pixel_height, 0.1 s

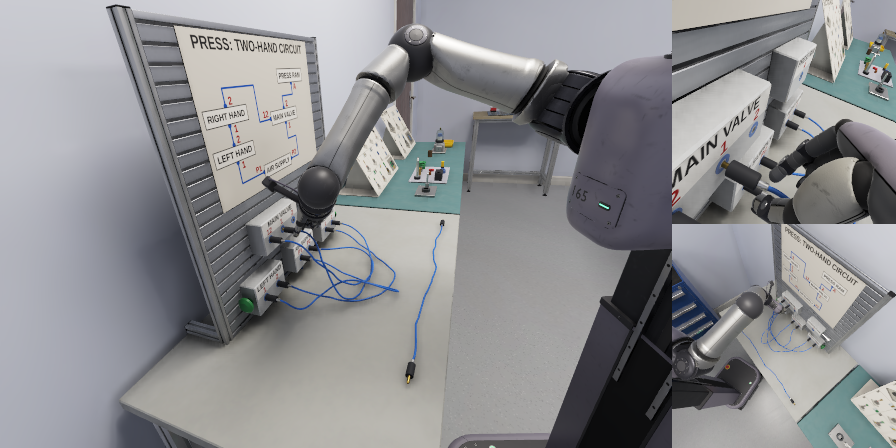R -105 306 609, -51 84 20, 37 0 93, 7, tips 13 26 104, 14 53 105, 6 36 58, -8 34 51. Base. Camera 479, -4 44 90, 100 8 0

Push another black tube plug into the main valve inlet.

R299229173500500500499t499502500i500498500m499500503r500499504 B500500500
